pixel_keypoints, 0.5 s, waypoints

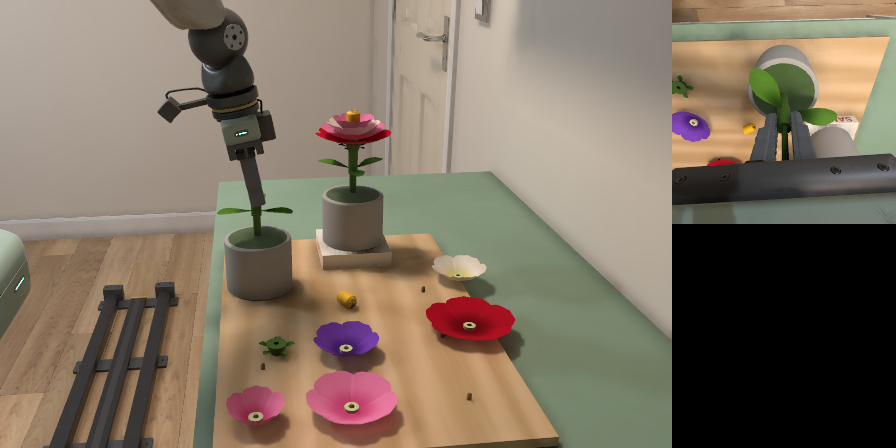R -114 -41 1011, 17 90 40, -19 -36 91, 14. Base. Camera 1275, 0 -93 -37

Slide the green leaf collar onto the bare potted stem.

R400334500421464493419447507 B500500500
